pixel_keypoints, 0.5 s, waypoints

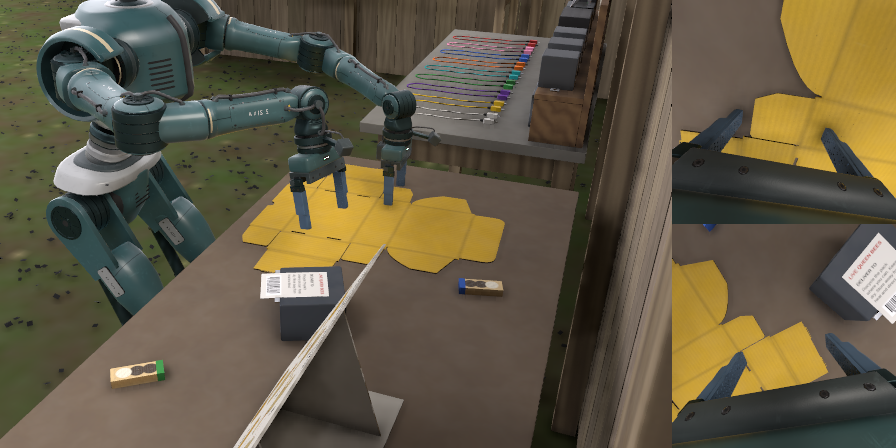R -22 -23 1369, 14 94 31, -57 34 -75, 110. L 139 -80 1712, -1 90 44, -31 41 -86, 110. Base. Camera 747, 1 -88 -47

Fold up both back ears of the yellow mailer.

R515422543526482557505527555 L560379502550466501564437501 B500500500
